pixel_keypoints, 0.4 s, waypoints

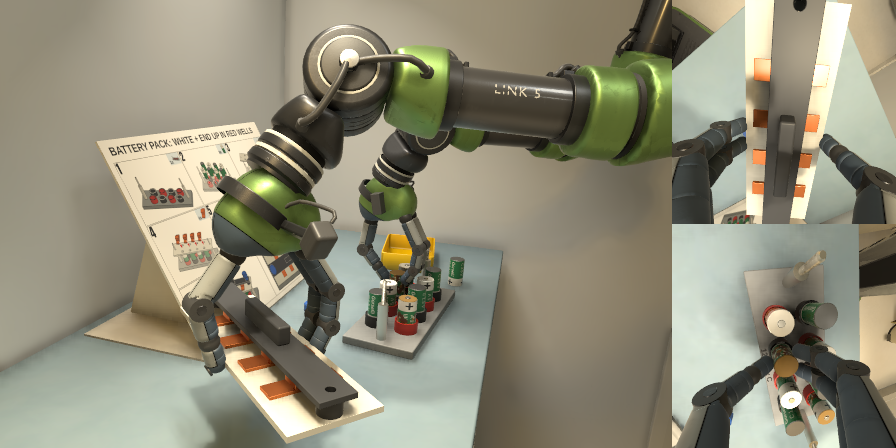R 94 76 856, 14 98 16, 89 -5 -46, 20, tips 0 -20 145, 12 17 147, -12 18 147. L -61 105 480, -4 97 25, -85 10 -52, 74, tips 0 46 145, 12 -45 147, -12 -45 147. Base. Camera 348, 4 -97 -25

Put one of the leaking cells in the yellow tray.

R550446495553559491567559500t500509497i500493498m500493498 L430477497387690508469662491t500477497i500521498m500520498 B500500500
